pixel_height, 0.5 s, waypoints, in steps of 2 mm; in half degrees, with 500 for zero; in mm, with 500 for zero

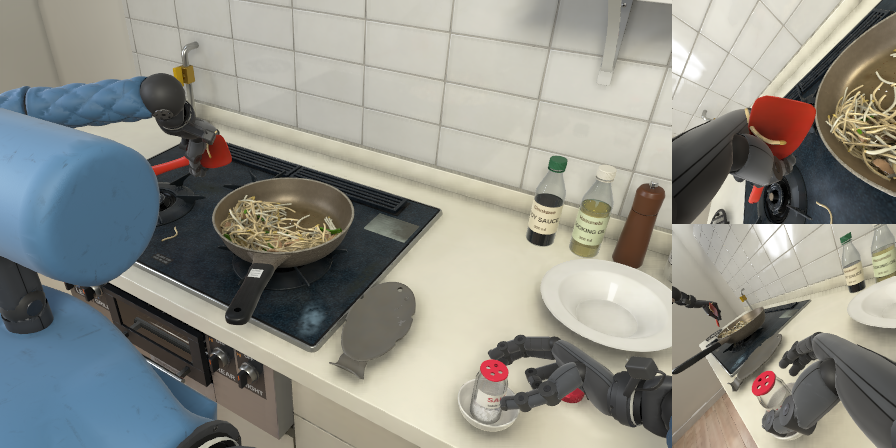R 230 598 522, -90 43 6, 10 5 99, 63, tips 17 7 123, 27 87 125, 6 86 125, -13 40 67. L -271 521 981, -23 97 9, -36 0 -93, 0, tips 16 -45 122, 24 -51 125, 6 -47 124, -14 -43 56. Camera 1523, 0 55 83, 100 0 0

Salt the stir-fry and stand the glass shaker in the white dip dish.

R551348492500499500499t500500500i500500500m500500500r500500500 L197169501t505476488i499518492m500512492r500501501
